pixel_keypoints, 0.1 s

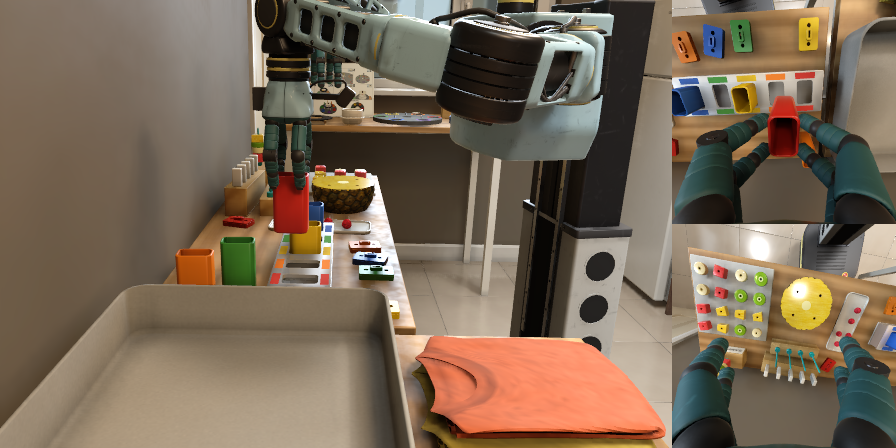R -24 -329 1351, -1 96 29, 16 29 -94, 112, tips 19 -66 131, 19 66 131, -19 66 131, -19 -66 131. L -67 -69 842, -2 95 30, -7 30 -95, 27, tips 19 21 130, 19 -22 131, -19 -22 131, -19 21 131. Base. Camera 367, 1 -96 -29

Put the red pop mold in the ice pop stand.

R489202500485282500493287500t500500500i500500500m500500500r500500500 L462343465462477473464469458t500490497i500516494m500516495r500485495
